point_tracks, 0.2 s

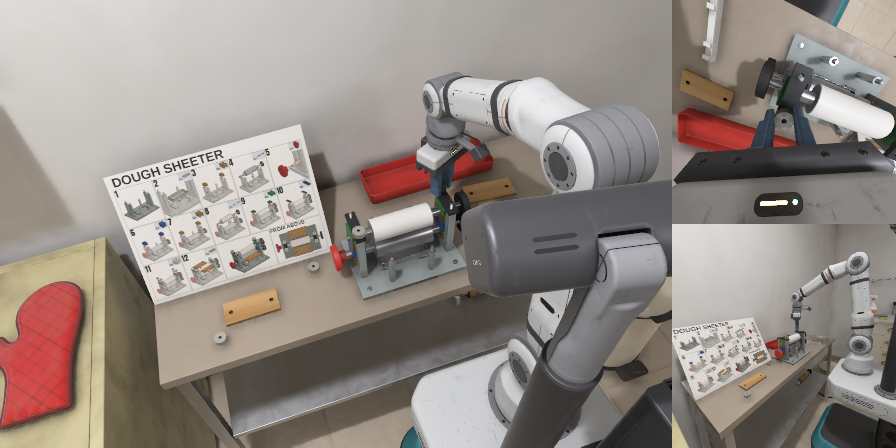R 221 -81 1068, 11 65 75, -72 57 -39, 23. Base. Camera 1697, -10 -65 -75
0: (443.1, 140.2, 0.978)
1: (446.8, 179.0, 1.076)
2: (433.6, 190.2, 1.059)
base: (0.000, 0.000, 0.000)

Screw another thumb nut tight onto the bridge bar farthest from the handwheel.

0: (443.0, 140.2, 0.978)
1: (449.0, 177.2, 1.079)
2: (431.2, 192.2, 1.056)
